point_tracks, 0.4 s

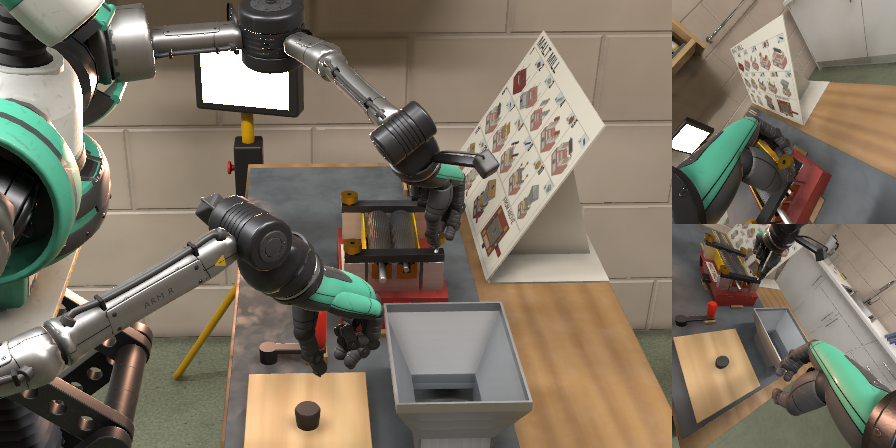R -4 142 1091, -1 87 49, 80 -29 52, 18, tips 15 31 124, 23 63 125, 6 64 125, -10 40 66, -21 39 60. L 144 13 1412, 0 86 52, -47 46 -76, 16, tips 14 -29 124, 24 -57 125, 6 -62 125, -10 -43 56, -22 -41 51. Base. Camera 858, 0 -87 -49
0: (332.1, 260.1, 1.032)
1: (317.2, 363.5, 1.081)
2: (345.9, 350.8, 1.101)
3: (0.015, 0.031, 0.124)
4: (0.023, 0.063, 0.125)
5: (0.006, 0.064, 0.125)
6: (-0.010, 0.040, 0.066)
7: (-0.021, 0.039, 0.060)
10: (444.5, 154.6, 1.350)
11: (434.8, 238.7, 1.398)
12: (445.0, 226.6, 1.425)
13: (0.014, -0.029, 0.124)
14: (0.024, -0.057, 0.125)
15: (0.006, -0.062, 0.125)
16: (-0.010, -0.043, 0.056)
17: (-0.022, -0.041, 0.051)
base: (0.000, 0.000, 0.000)

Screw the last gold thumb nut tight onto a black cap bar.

0: (332.1, 260.4, 1.032)
1: (317.0, 363.9, 1.081)
2: (346.1, 351.0, 1.101)
7: (-0.022, 0.039, 0.060)
10: (445.2, 155.9, 1.348)
11: (438.5, 236.9, 1.404)
12: (444.3, 229.7, 1.419)
13: (0.013, -0.041, 0.121)
14: (0.024, -0.056, 0.125)
15: (0.006, -0.053, 0.121)
16: (-0.010, -0.043, 0.055)
17: (-0.021, -0.041, 0.051)
